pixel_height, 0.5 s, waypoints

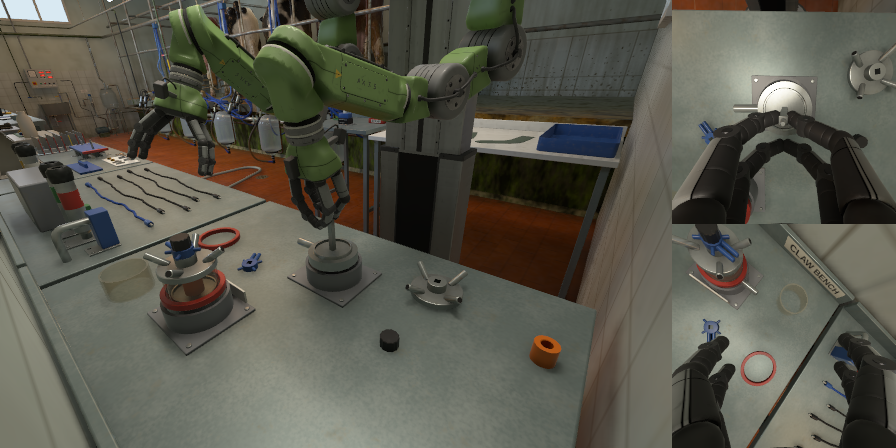R -341 151 633, -28 91 -29, -96 -28 5, 122, tips 18 -69 147, 18 69 147, -18 69 147, -18 -69 147. L -31 237 519, 13 98 17, 76 2 -65, 3, tips 18 9 146, 18 -10 146, -18 -5 145, -18 5 145. Base. Camera 383, -2 44 90, 100 4 0

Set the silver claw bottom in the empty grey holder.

R171160232500500500499t500500500i500500500m500500500r500500500 L324222134500500500497t500472482i500540472m500535474r500465474 B500500500
